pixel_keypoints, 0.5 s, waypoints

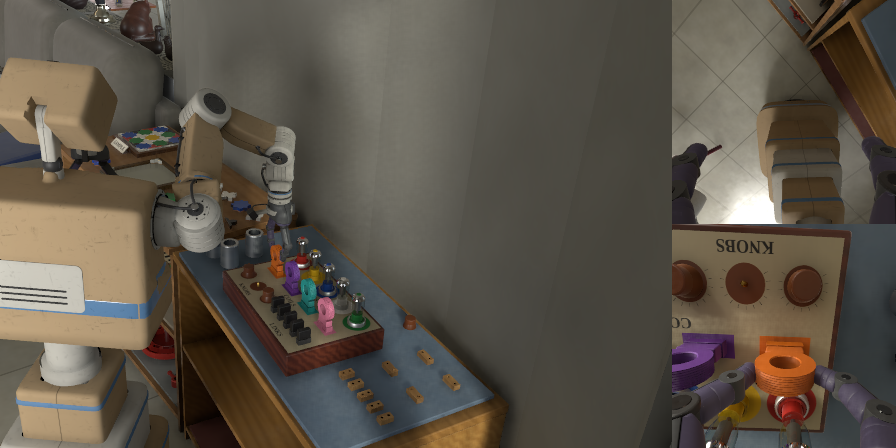R -150 70 1905, -6 88 46, -48 -43 76, 42, tips 0 -29 145, 0 30 146. L -611 -75 1864, -6 89 46, 100 8 -2, 126, tips 0 75 146, 0 -74 147. Base. Camera 1079, 6 -89 -46

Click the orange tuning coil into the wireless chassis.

R442485504445552507437540501t500531487i500456479 L254388500286458500230451500 B500500500
